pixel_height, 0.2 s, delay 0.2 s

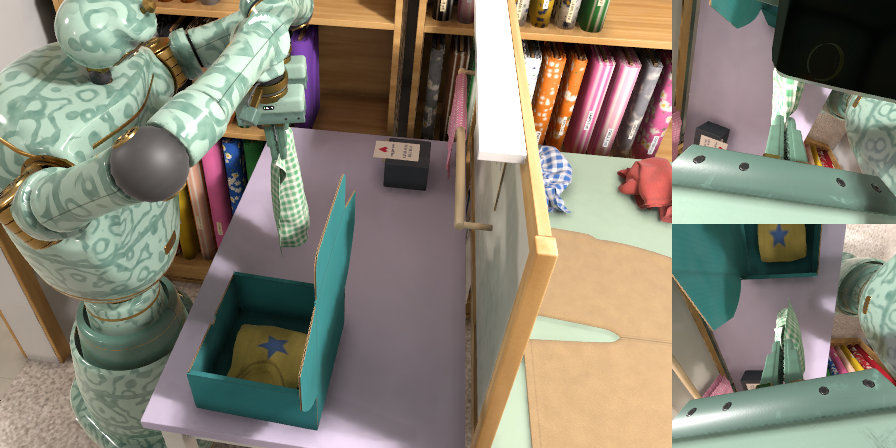R -100 598 868, 7 100 6, -100 7 1, 4. L -102 602 969, 7 99 -8, -100 7 1, 4. Base. Camera 944, 0 66 75, 100 0 0

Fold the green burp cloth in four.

R276144368500501483502 L280115364500501483498 B500500500
